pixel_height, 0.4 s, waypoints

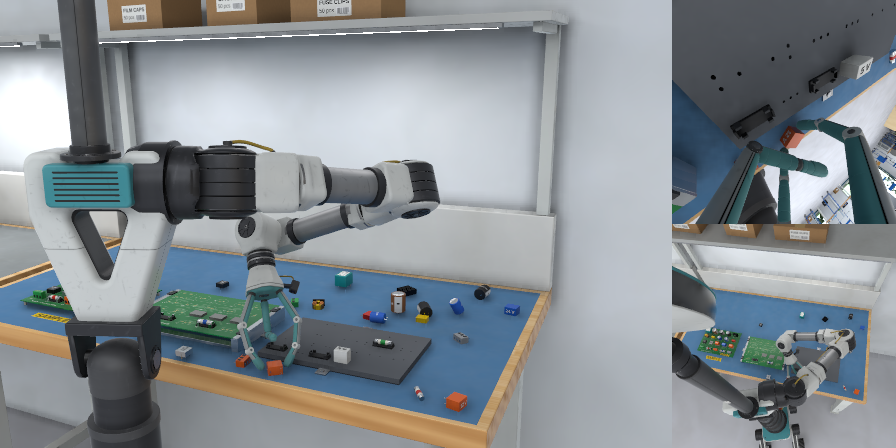R -137 591 1205, 14 79 -60, 18 -62 -76, 61, tips 0 53 154, 25 14 200, -25 15 199. Base. Camera 599, -1 25 97, 100 2 0

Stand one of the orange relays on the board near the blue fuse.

R272363008500500500493t500500500i495497501m504497501 B500500500
